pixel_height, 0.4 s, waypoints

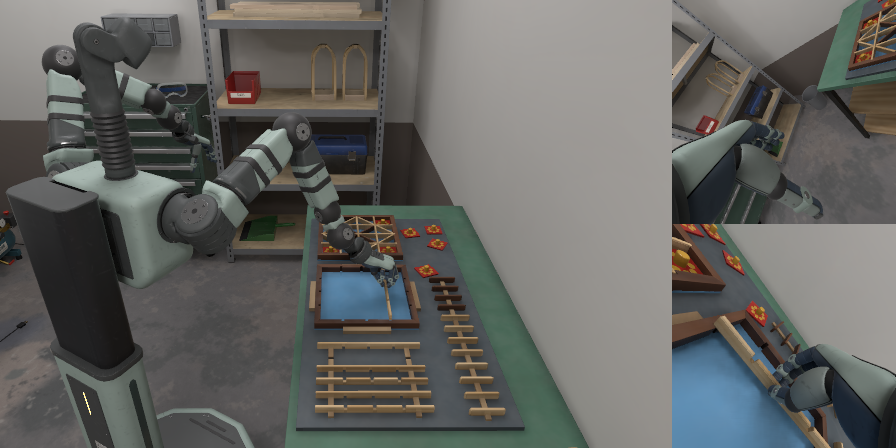R 142 784 1085, 17 99 -2, 98 -17 5, 2, tips 13 33 104, 20 48 104, 5 47 105, -9 36 47. L -415 581 1435, 0 100 0, -49 0 -87, 81, tips 13 10 103, 18 -89 104, 3 -89 105, -11 -90 102. Base. Camera 834, 0 48 88, 100 -1 0

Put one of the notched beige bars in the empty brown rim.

R384284045501500499498t501510496i499496499m500495497r500500500 L203164253 B500500500
